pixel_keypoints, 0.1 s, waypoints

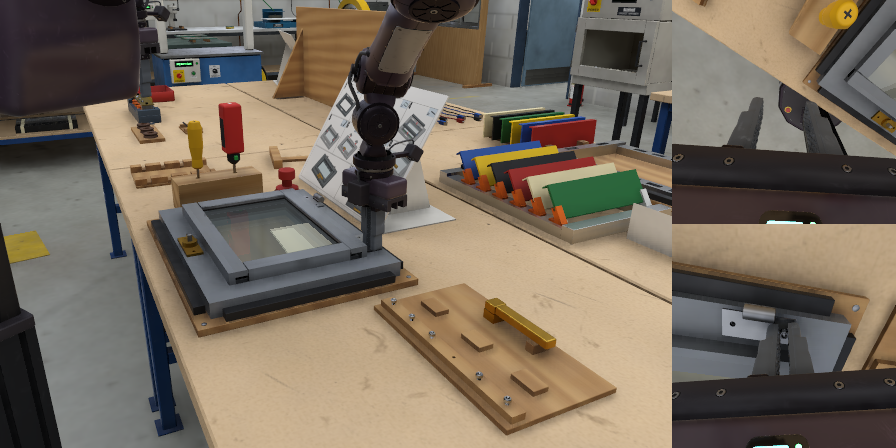R 63 29 996, 0 93 37, 65 28 -71, 8. L -403 -272 1171, 0 93 37, 81 22 -54, 40. Base. Camera 452, 0 -93 -37

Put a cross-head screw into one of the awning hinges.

R537426500528520504543529498 L296206500 B500500500
